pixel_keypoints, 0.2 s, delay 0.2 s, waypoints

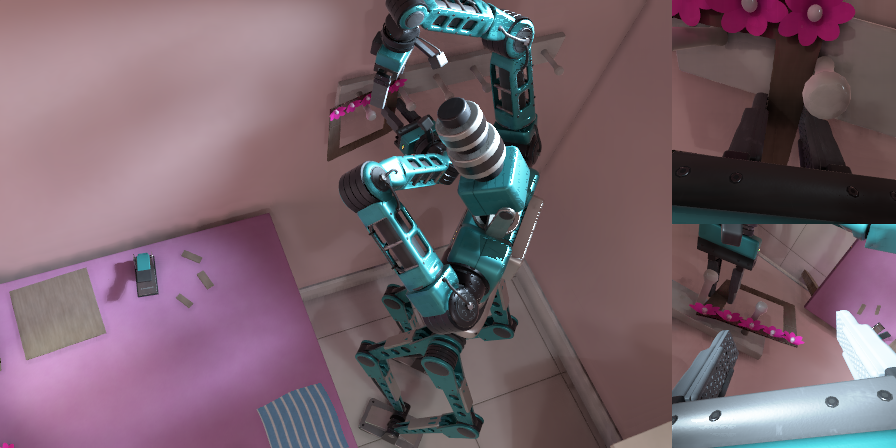R 105 -284 1499, -10 50 86, -41 77 -49, 94. L 136 -274 1758, -55 -71 44, 84 -44 32, 32. Camera 1747, 10 -50 -86

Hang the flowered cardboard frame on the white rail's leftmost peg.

R561228500 L586378500569318503542337498
